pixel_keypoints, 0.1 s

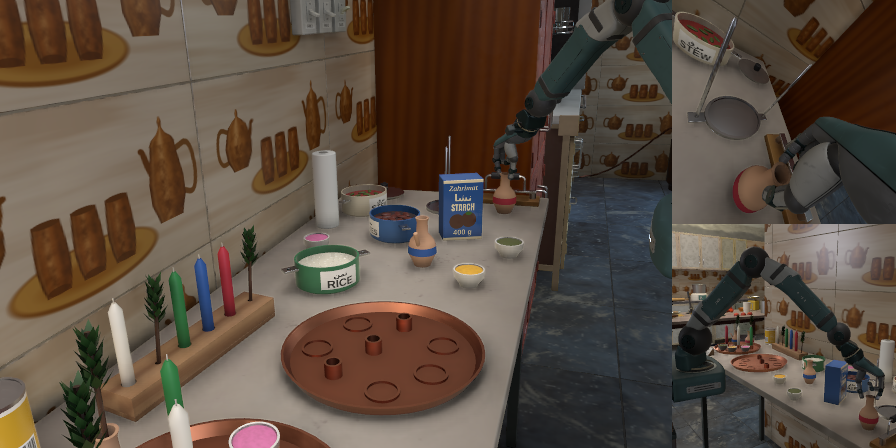R 475 -143 1644, 5 95 32, -36 -28 89, 20, tips 15 22 124, 15 72 125, 6 43 74. Base. Camera 529, -5 -95 -32

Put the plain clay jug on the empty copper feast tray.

R669363503673428500662423505t500500500i500500500m500500500
